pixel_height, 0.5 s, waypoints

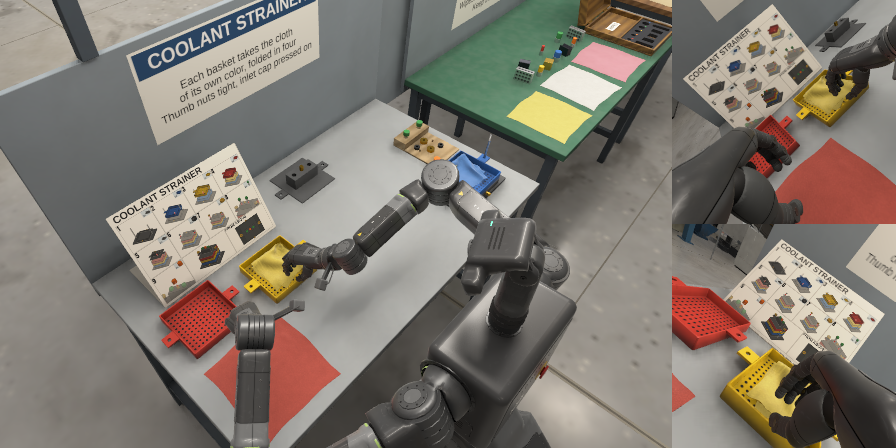R -116 1122 796, -31 95 8, -82 -31 48, 18, tips 15 31 125, 21 63 125, 4 64 126, -12 64 122, -28 66 109. L -182 1027 564, 8 100 5, 53 0 -85, 42, tips 15 -18 124, 24 -75 125, 6 -76 125, -10 -41 66, -21 -39 60. Base. Camera 1188, 0 75 66, 100 0 0

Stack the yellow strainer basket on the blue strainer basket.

R294283020500500500501t500500500i500500500m500500500r500500500l500500500 L257331162500500500501t500500500i500500500m500500500r500500500l500500499 B500500500
